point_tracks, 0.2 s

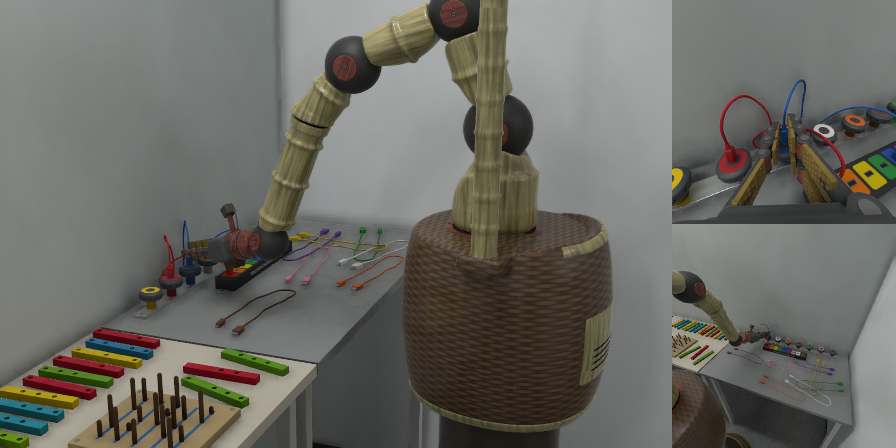R -333 65 2105, -70 11 71, 68 -23 70, 11. Base. Camera 734, 0 -96 -28
0: (222.4, 246.7, 2.020)
1: (185.5, 252.9, 2.094)
2: (196.0, 249.6, 2.116)
base: (0.000, 0.000, 0.000)

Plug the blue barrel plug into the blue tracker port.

0: (223.7, 251.5, 2.022)
1: (188.8, 257.8, 2.100)
2: (195.6, 255.6, 2.114)
